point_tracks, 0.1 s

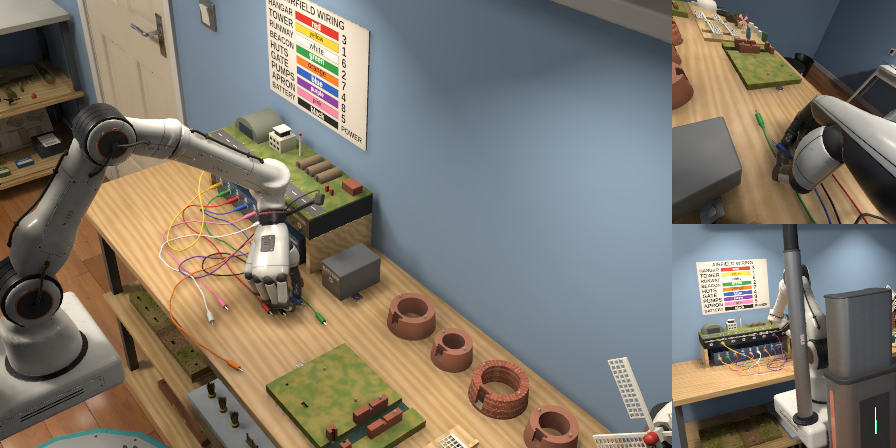R -95 185 1761, 27 82 51, -23 57 -79, 1, tips 24 49 155, 26 80 158, 9 62 105, -14 57 94, -31 56 84. Base. Camera 1181, 0 -81 -59
0: (278.3, 261.7, 1.700)
1: (295.5, 299.7, 1.769)
2: (293.1, 305.4, 1.753)
3: (0.024, 0.049, 0.155)
4: (0.026, 0.080, 0.158)
5: (0.009, 0.062, 0.105)
6: (-0.014, 0.057, 0.094)
7: (-0.031, 0.056, 0.084)
base: (0.000, 0.000, 0.000)

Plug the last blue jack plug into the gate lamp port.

0: (278.4, 262.0, 1.700)
1: (295.4, 300.1, 1.769)
2: (293.1, 305.7, 1.753)
3: (0.025, 0.054, 0.153)
4: (0.027, 0.074, 0.154)
5: (0.009, 0.062, 0.104)
6: (-0.014, 0.057, 0.092)
7: (-0.030, 0.056, 0.084)
